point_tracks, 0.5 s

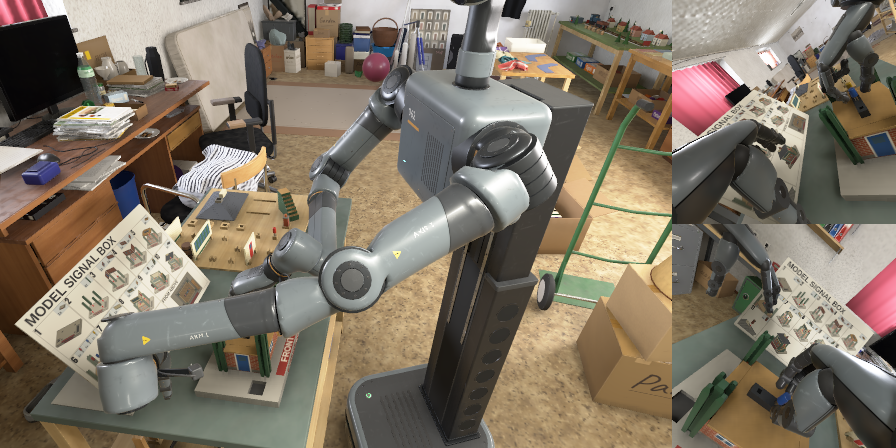R -198 205 917, -8 81 57, -99 -13 6, 22, tips 16 27 123, 25 66 125, 6 66 124, -13 40 64. L -339 274 786, -10 65 75, 34 73 -59, 96, tips 17 13 122, 29 -106 123, 6 -107 125, -18 -107 121. Base. Camera 829, 1 -82 -57
0: (246.4, 273.3, 0.848)
1: (258.0, 313.4, 0.916)
2: (240.2, 310.7, 0.919)
3: (0.016, 0.027, 0.123)
4: (0.025, 0.066, 0.125)
5: (0.006, 0.066, 0.124)
6: (-0.013, 0.040, 0.064)
10: (148.0, 335.3, 0.695)
11: (165.9, 390.8, 0.752)
12: (160.6, 335.4, 0.820)
13: (0.017, 0.013, 0.122)
14: (0.029, -0.106, 0.123)
15: (0.006, -0.107, 0.125)
16: (-0.018, -0.107, 0.121)
base: (0.000, 0.000, 0.000)

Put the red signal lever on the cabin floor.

0: (245.3, 265.9, 0.837)
1: (257.7, 307.1, 0.905)
2: (238.4, 304.2, 0.907)
3: (0.016, 0.026, 0.123)
4: (0.025, 0.068, 0.125)
5: (0.006, 0.068, 0.124)
6: (-0.013, 0.040, 0.066)
10: (148.0, 335.3, 0.695)
11: (165.9, 390.8, 0.752)
12: (160.7, 335.4, 0.820)
